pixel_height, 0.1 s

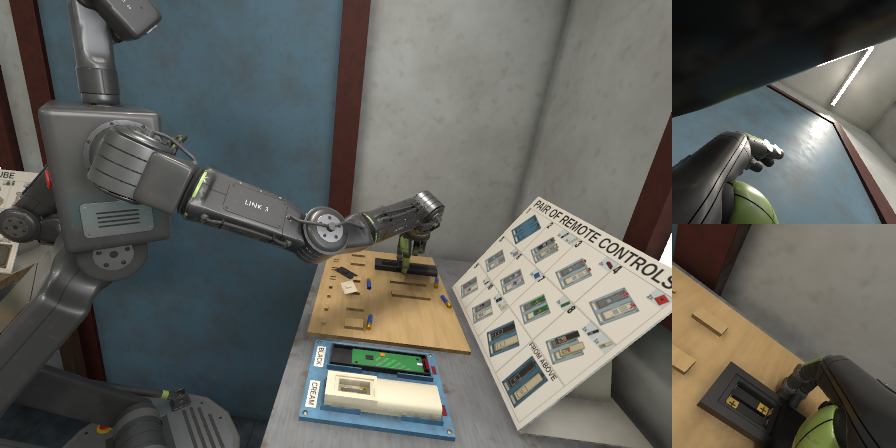R 220 411 867, -1 100 -2, 11 2 99, 44, tips 15 19 124, 24 77 125, 6 77 125, -10 40 62, -21 40 56. L -366 172 928, 82 -49 29, 50 86 6, 96, tips 15 12 123, 21 -106 124, 4 -106 125, -13 -107 122, -28 -104 102. Base. Camera 435, 3 33 94, 100 -8 0

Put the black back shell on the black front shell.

R402264024500500500485t501512498i499494499m500492499r500500497l500500499 L194158263500500500500t500500500i500500500m500500500r500500500 B500500500
